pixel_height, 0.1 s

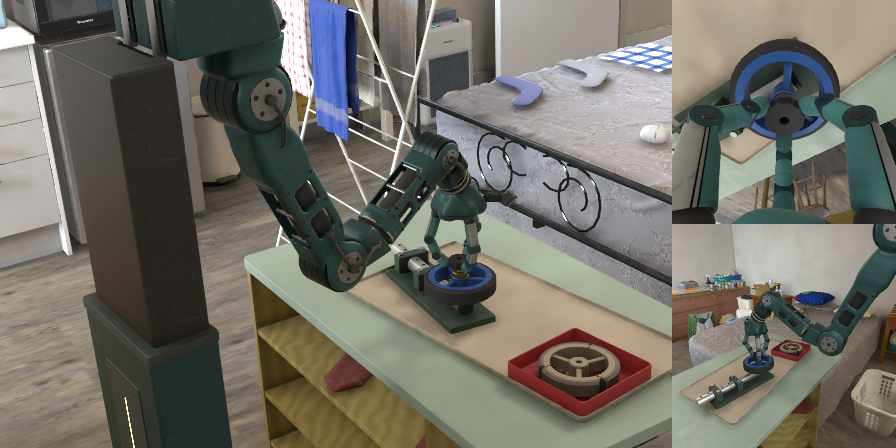R 168 869 1755, 0 100 0, -61 0 -79, 34, tips 0 -25 152, 22 13 152, -22 13 152. Base. Camera 998, -3 41 91, 100 7 0

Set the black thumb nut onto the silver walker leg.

R459257130500498500501t500500500i500500500m500500500 B500500500
